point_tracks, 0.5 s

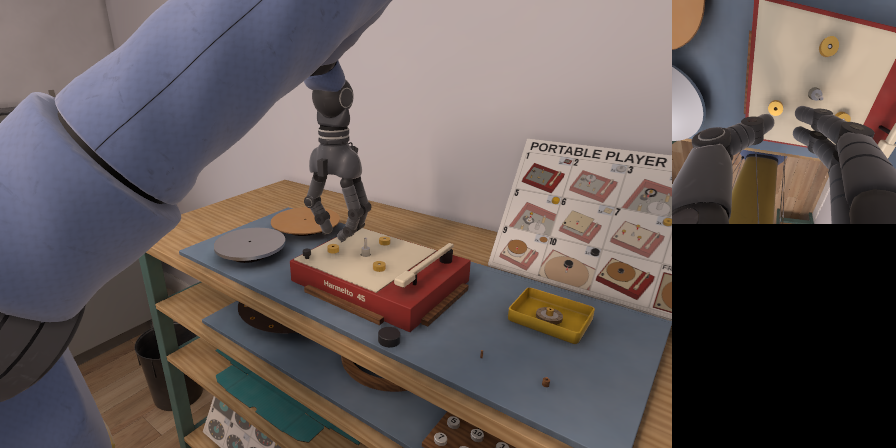R 1 6 960, 3 92 38, 83 19 -52, 25, tips 0 -24 176, 15 24 178, -15 24 178. Base. Camera 506, -3 -92 -39
0: (334.0, 170.0, 0.914)
1: (326.6, 223.8, 0.972)
2: (344.9, 228.1, 0.948)
3: (0.000, -0.024, 0.176)
4: (0.015, 0.024, 0.178)
5: (-0.015, 0.024, 0.178)
base: (0.000, 0.000, 0.000)

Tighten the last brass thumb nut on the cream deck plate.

0: (328.3, 178.4, 0.932)
1: (319.6, 233.9, 0.975)
2: (340.8, 231.9, 0.981)
3: (0.000, -0.025, 0.176)
4: (0.015, 0.023, 0.178)
5: (-0.015, 0.023, 0.178)
